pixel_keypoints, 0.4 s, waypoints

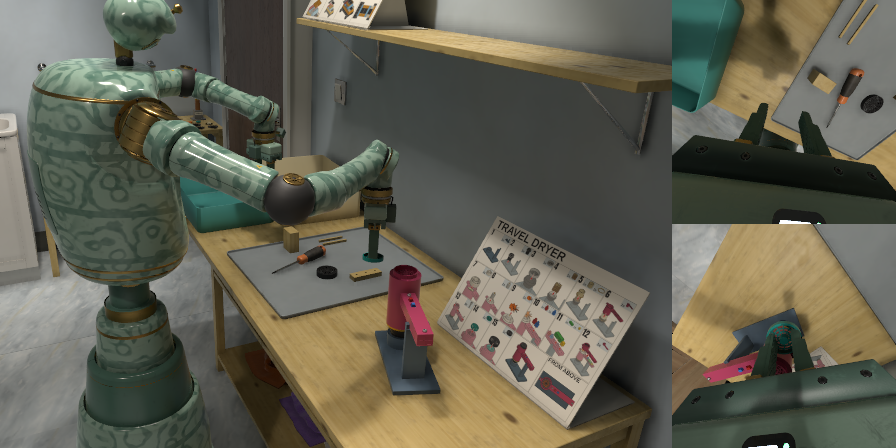R 83 65 1373, -4 96 29, 7 -29 96, 21. L -216 -131 1847, -3 93 37, 71 28 -65, 44. Base. Camera 792, 3 -93 -38

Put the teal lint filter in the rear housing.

R571465469568550463567540469 B500500500
